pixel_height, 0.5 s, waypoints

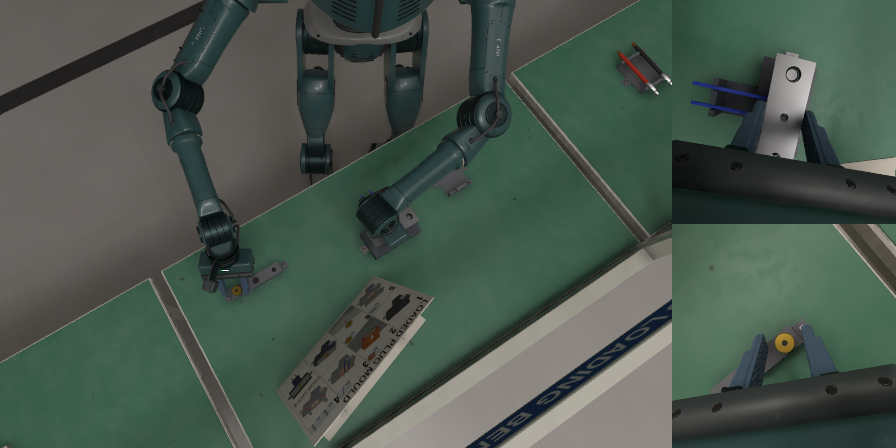R -224 1079 170, 3 90 -44, -100 0 -7, 39. L 144 1039 315, 29 94 18, 53 0 -85, 41. Base. Camera 1117, 1 96 29, 100 -1 0

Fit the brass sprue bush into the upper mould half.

R235289033500500501461 L392226069500500500490 B500500500
